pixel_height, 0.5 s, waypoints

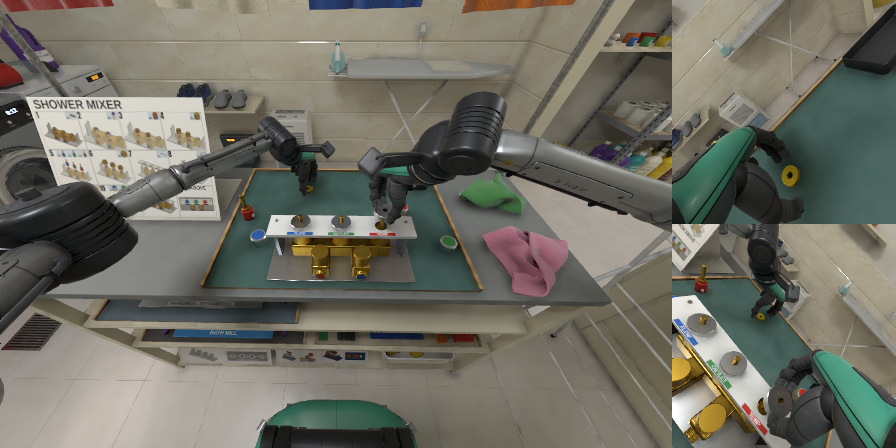R 96 304 321, 0 100 0, -29 0 96, 33, tips 15 21 124, 24 70 126, 6 70 125, -10 40 61, -21 40 55. L -84 410 537, -1 100 0, -22 0 -98, 54, tips 15 -13 124, 23 -81 125, 6 -81 125, -10 -40 66, -21 -39 59. Base. Head 1 39. Camera 450, 0 74 68, 100 0 0

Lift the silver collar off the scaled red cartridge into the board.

R416198146500513500485t501515497i498490498m500493498r500501496l500500497 L302186100501499499501t500502500i500499500m500499500r500500500l500500499 B500500501
